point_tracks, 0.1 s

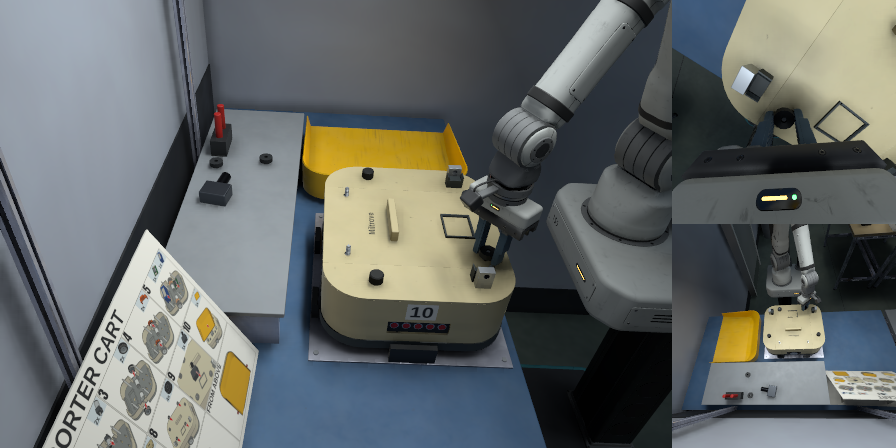R 262 47 934, -6 77 63, -65 -51 57, 28. Base. Camera 769, 6 -77 -63
0: (505.2, 193.9, 0.858)
1: (499.1, 258.1, 0.921)
2: (476.4, 242.9, 0.948)
base: (0.000, 0.000, 0.000)

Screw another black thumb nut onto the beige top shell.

0: (504.6, 195.9, 0.859)
1: (491.6, 255.4, 0.929)
2: (482.4, 249.0, 0.941)
